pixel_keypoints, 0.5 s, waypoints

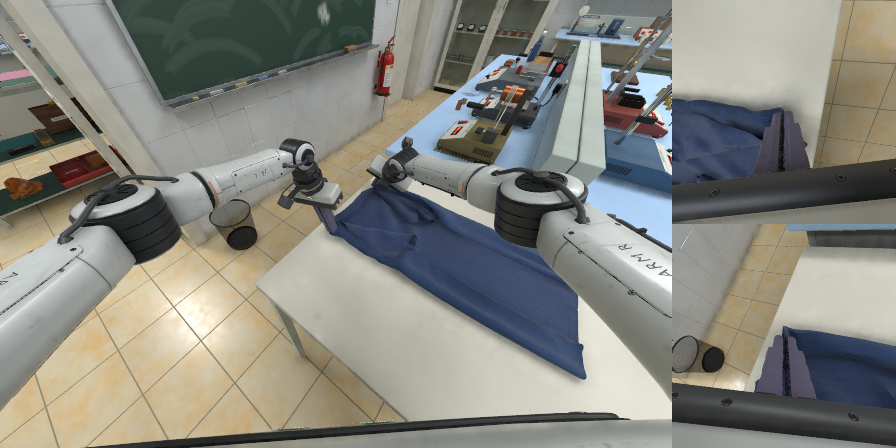R 146 -145 811, -10 2 99, 84 53 7, 5. L -15 8 673, 27 60 75, -86 -20 47, 3. Base. Head -3 48. Camera 1332, 0 -67 -74

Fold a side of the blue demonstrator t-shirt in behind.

R548425501532433500542442501 L478461504485500511498504495 B500500500
